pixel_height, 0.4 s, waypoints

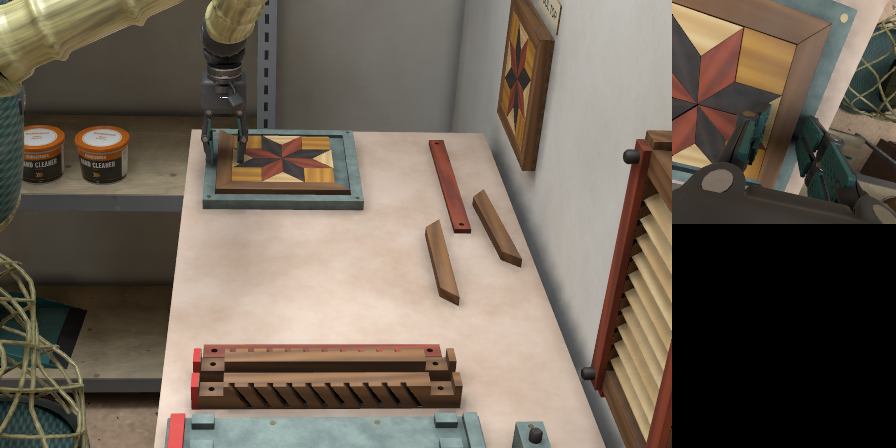R -167 956 1874, 0 100 0, -100 0 -6, 44. Base. Camera 1005, 2 51 86, 100 -4 0

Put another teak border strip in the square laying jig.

R229144062500500500494 B500500500
